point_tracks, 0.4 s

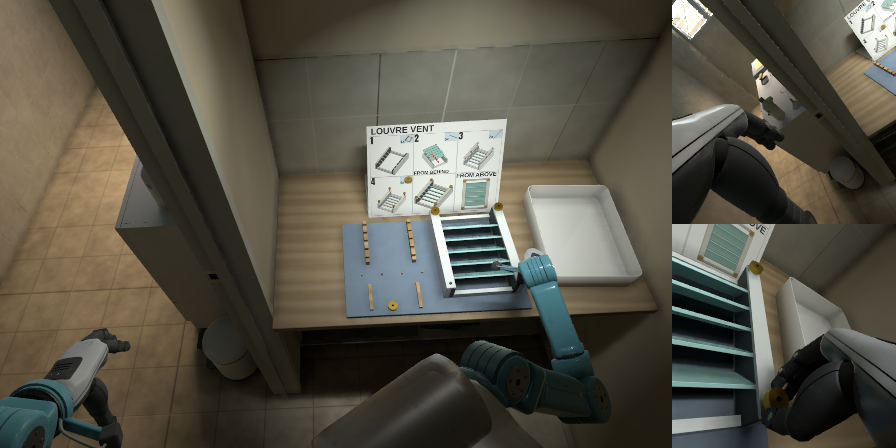R 510 141 1243, 3 57 82, 56 -69 46, 19, tips 14 29 124, 21 64 125, 4 63 125. L -308 227 634, 4 57 82, 18 80 -57, 96, tips 15 12 123, 21 -106 124, 4 -106 125. Base. Camera 1216, -4 -57 -82
0: (535.5, 251.7, 1.145)
1: (518.5, 279.8, 1.234)
2: (523.8, 269.1, 1.252)
3: (0.014, 0.029, 0.124)
4: (0.021, 0.064, 0.125)
5: (0.004, 0.063, 0.125)
10: (70.1, 357.1, 0.536)
11: (110.6, 429.2, 0.601)
12: (118.8, 345.5, 0.667)
13: (0.015, 0.012, 0.123)
14: (0.021, -0.106, 0.124)
15: (0.004, -0.106, 0.125)
base: (0.000, 0.000, 0.000)

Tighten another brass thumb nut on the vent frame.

0: (535.9, 251.3, 1.144)
1: (516.0, 277.8, 1.237)
2: (527.2, 270.1, 1.249)
4: (0.021, 0.065, 0.125)
5: (0.004, 0.065, 0.125)
10: (70.1, 356.9, 0.536)
11: (110.6, 429.1, 0.602)
12: (118.9, 345.4, 0.667)
